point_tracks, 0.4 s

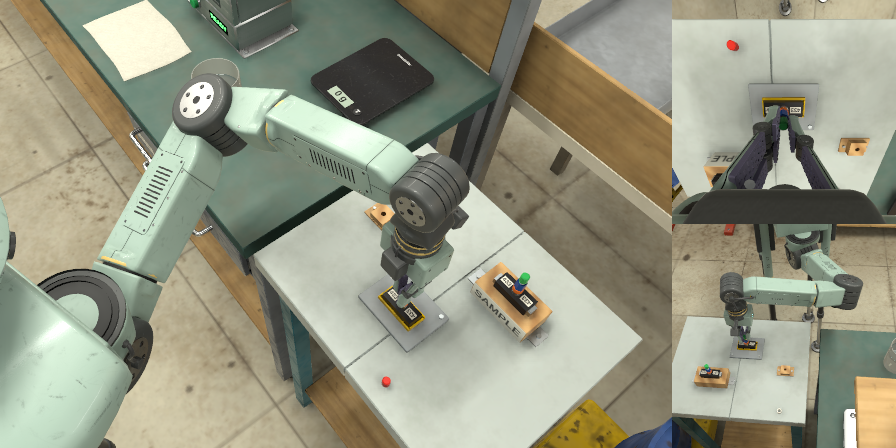R 104 94 885, -1 53 85, -61 -68 41, 10. Base. Camera 884, 1 -53 -85
0: (414.7, 246.5, 0.783)
1: (411.5, 293.7, 0.879)
2: (398.3, 279.3, 0.891)
base: (0.000, 0.000, 0.000)

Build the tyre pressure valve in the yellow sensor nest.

0: (414.5, 246.4, 0.783)
1: (403.5, 294.5, 0.878)
2: (406.2, 278.6, 0.892)
